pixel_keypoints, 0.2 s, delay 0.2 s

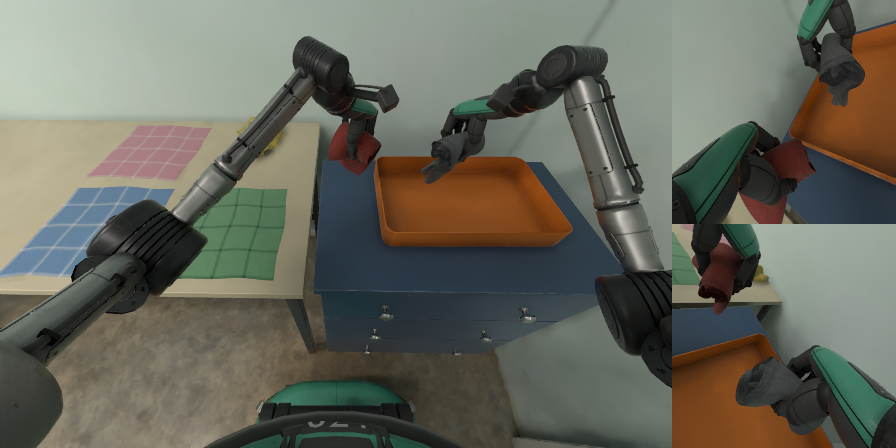R 262 -163 549, 0 61 79, -49 -69 54, 15, tips 15 32 125, 21 62 126, 4 61 125, -13 57 122, -28 57 109. L 50 -164 547, 0 61 79, -58 65 -50, 13, tips 14 -28 125, 21 -56 126, 4 -56 126, -13 -52 123, -28 -52 109. Base. Head 0 45. Camera 1285, 0 -61 -79

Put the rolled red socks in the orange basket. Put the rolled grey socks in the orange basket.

R642306499620392507614386492t502512497i500493498m500497499r501499499l500500500 L527305499520392506525385493t502488497i499507498m500503498r500502499l500500500 B500485500
